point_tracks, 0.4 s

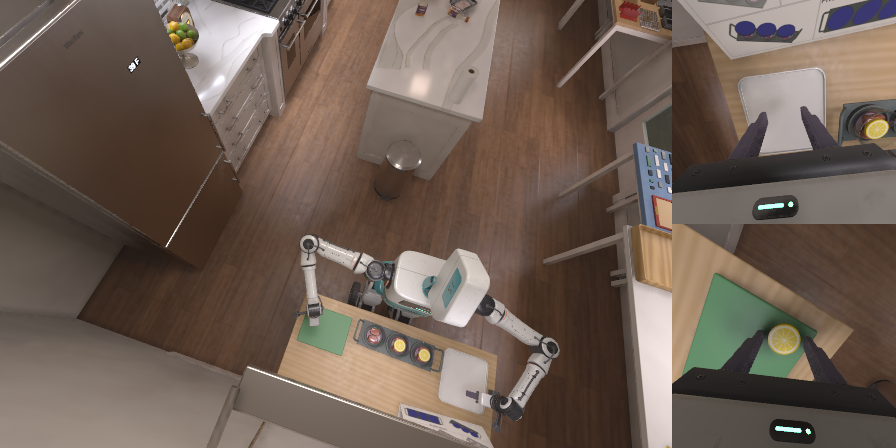R -120 485 1532, -8 38 92, -6 -93 37, 76. L 657 810 1342, -8 37 93, -95 -30 4, 62. Base. Camera 1704, 8 -38 -92
0: (312.8, 311.3, 1.421)
1: (313.0, 322.7, 1.514)
2: (312.4, 304.1, 1.550)
10: (489.6, 400.4, 1.231)
11: (466.4, 392.4, 1.344)
12: (483.3, 398.0, 1.340)
base: (0.000, 0.000, 0.000)

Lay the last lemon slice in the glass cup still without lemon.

0: (312.8, 311.3, 1.421)
1: (312.8, 320.7, 1.518)
2: (312.4, 306.3, 1.546)
